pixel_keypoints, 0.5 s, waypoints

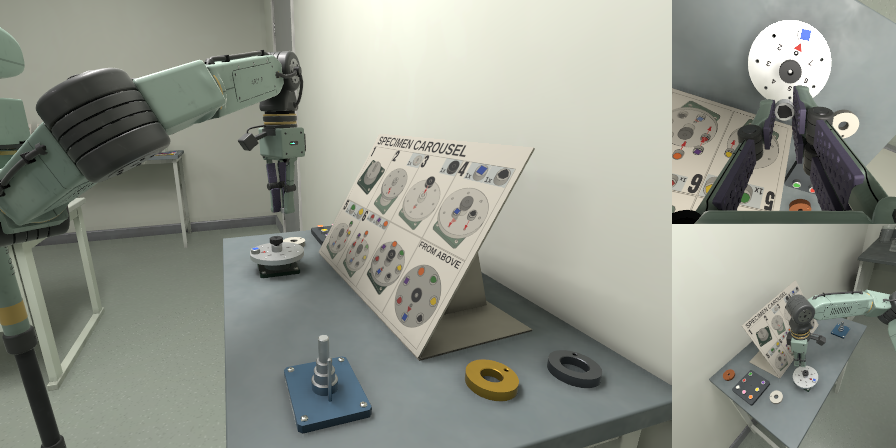R -102 -41 757, 2 96 28, -65 -20 74, 16. Base. Camera 308, -1 -96 -28

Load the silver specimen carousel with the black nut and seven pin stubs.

R424421456432516460424511454
